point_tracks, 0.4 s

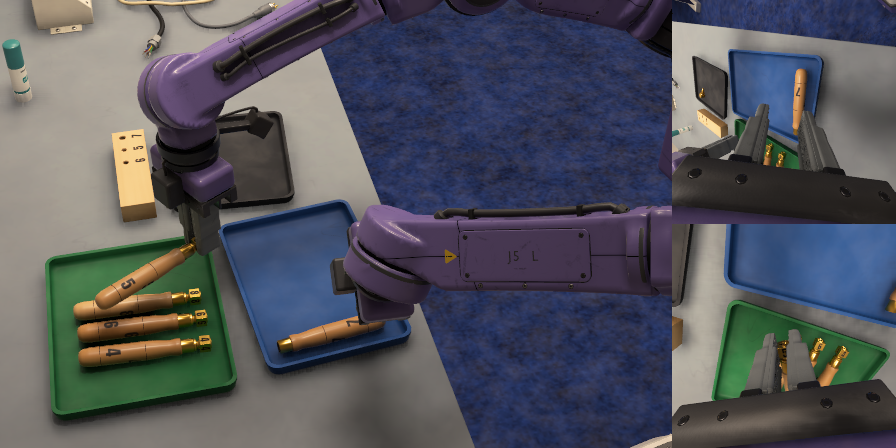R -158 15 1321, 2 75 67, 68 48 -56, 13. L 33 64 1176, -9 18 98, 13 98 -17, 34. Camera 976, -1 -74 -67
0: (189.8, 156.2, 1.241)
1: (192.5, 229.4, 1.331)
2: (209.5, 242.9, 1.312)
10: (382.0, 267.2, 1.059)
11: (370.3, 308.8, 1.172)
12: (363.4, 258.5, 1.181)

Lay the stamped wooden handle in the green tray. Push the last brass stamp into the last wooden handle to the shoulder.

0: (181.3, 157.3, 1.251)
1: (189.7, 231.3, 1.337)
2: (194.1, 241.9, 1.323)
10: (382.2, 267.0, 1.059)
11: (370.5, 308.6, 1.172)
12: (363.5, 258.4, 1.181)
